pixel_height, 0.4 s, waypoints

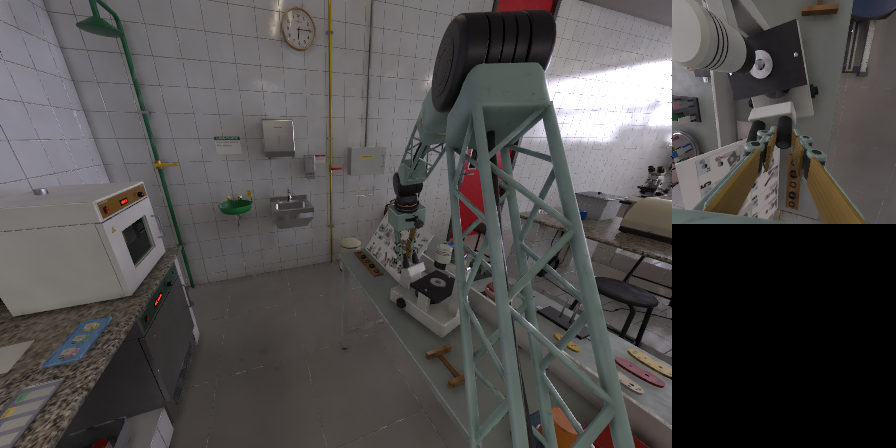R 301 481 863, 14 97 21, -96 19 -23, 28. Base. Camera 713, 0 37 93, 100 0 0

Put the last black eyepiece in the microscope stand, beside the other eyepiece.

R404253232500500500512 B500500500
